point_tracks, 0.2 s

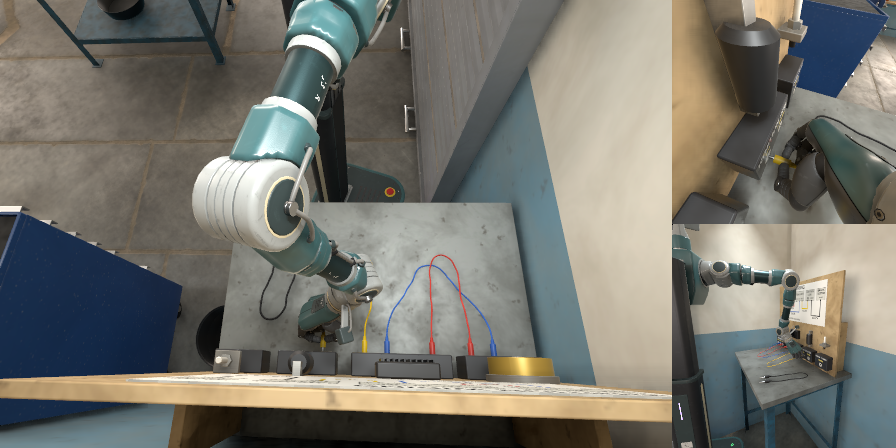R -27 259 797, 18 74 65, -97 4 22, 0, tips 16 35 106, 18 56 108, 7 45 63, -10 43 57, -22 42 51. Base. Camera 1705, -5 -37 -93
0: (310.5, 308.2, 0.719)
1: (327.0, 340.2, 0.795)
2: (318.2, 339.9, 0.799)
3: (0.016, 0.035, 0.106)
4: (0.018, 0.056, 0.108)
5: (0.007, 0.045, 0.063)
6: (-0.010, 0.043, 0.057)
7: (-0.022, 0.042, 0.051)
base: (0.000, 0.000, 0.000)

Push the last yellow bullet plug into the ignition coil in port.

0: (310.8, 310.1, 0.717)
1: (327.3, 342.0, 0.793)
2: (318.5, 341.7, 0.797)
3: (0.020, 0.052, 0.096)
4: (0.022, 0.039, 0.096)
6: (-0.010, 0.043, 0.056)
7: (-0.021, 0.042, 0.051)
